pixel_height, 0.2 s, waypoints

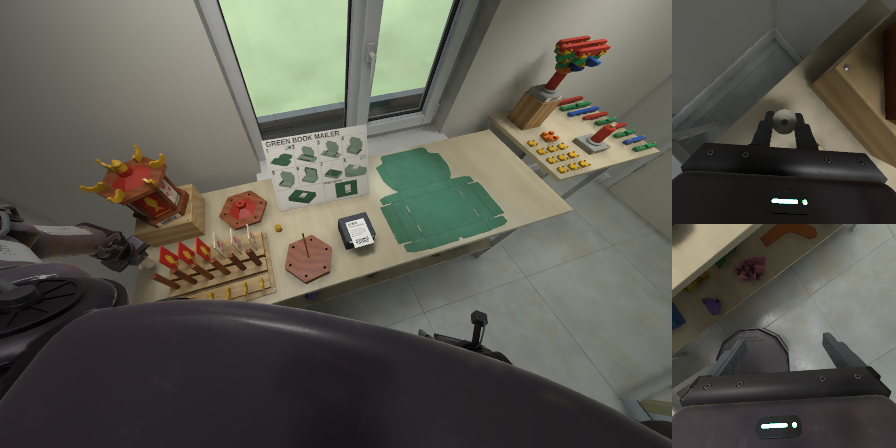R 295 682 48, 7 94 33, 97 0 -22, 110. L -702 749 311, -36 91 20, 50 0 87, 29. Base. Camera 821, 0 85 52, 100 0 0

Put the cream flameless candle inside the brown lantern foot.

R443339140499500500500 L132249122500500500472 B500500500
